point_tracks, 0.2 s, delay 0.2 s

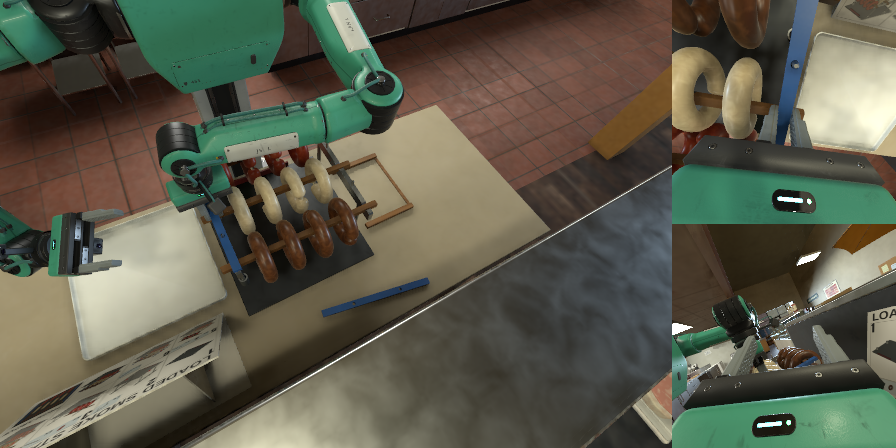R -398 25 583, 95 -15 -26, 10 97 -20, 80. L -279 -26 740, -7 48 87, -88 39 -28, 17. Base. Camera 864, 7 -47 -88
0: (61.9, 246.0, 0.613)
1: (112.9, 209.9, 0.593)
2: (110.7, 265.1, 0.572)
10: (195.6, 180.0, 0.635)
11: (203.7, 214.8, 0.735)
12: (219.9, 208.6, 0.745)
base: (0.000, 0.000, 0.000)

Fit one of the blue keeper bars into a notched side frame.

0: (61.9, 245.9, 0.613)
1: (112.9, 209.9, 0.593)
2: (110.7, 265.0, 0.572)
10: (195.8, 179.9, 0.635)
11: (200.1, 216.1, 0.733)
12: (223.7, 207.0, 0.748)
